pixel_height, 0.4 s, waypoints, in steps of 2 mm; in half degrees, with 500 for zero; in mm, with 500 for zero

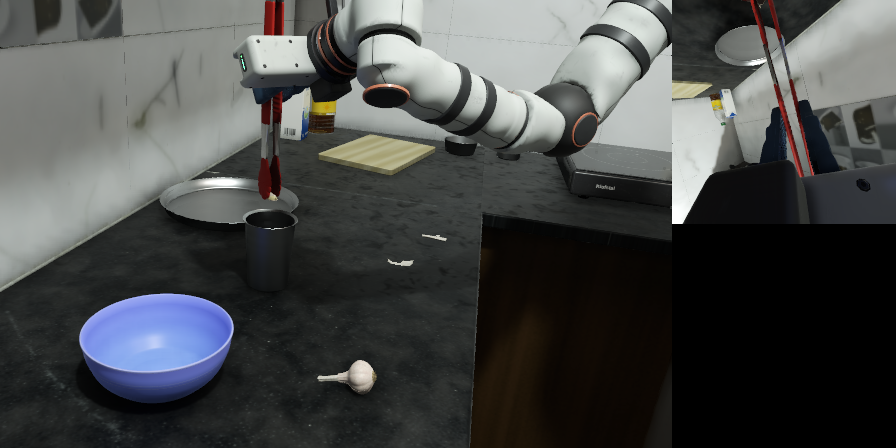R -61 126 764, -54 51 67, -77 1 -63, 19. Camera 1215, 3 36 93, 100 -8 0

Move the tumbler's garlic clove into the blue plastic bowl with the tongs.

R234114537499451498494
